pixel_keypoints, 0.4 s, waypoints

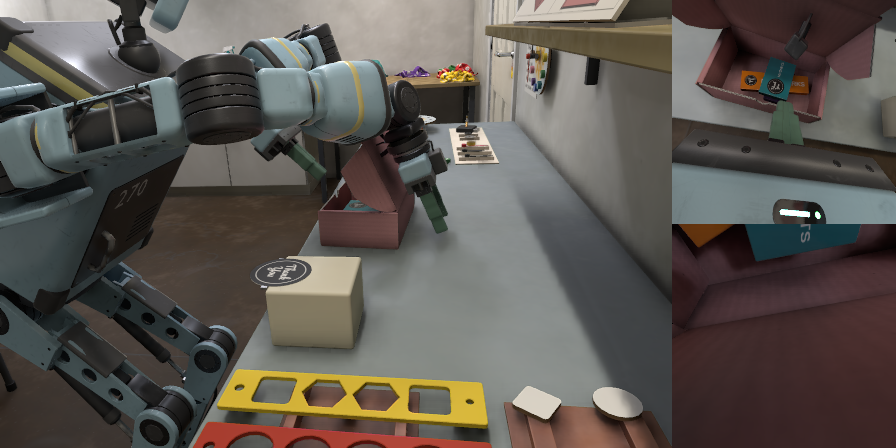R 180 -11 877, 43 87 26, 20 -37 91, 60. L -32 -94 910, 74 66 12, -19 37 -91, 0. Base. Camera 349, -7 -93 -36

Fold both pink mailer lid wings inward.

R574396500602502499602477499 L432286467482361468484358469 B500500500
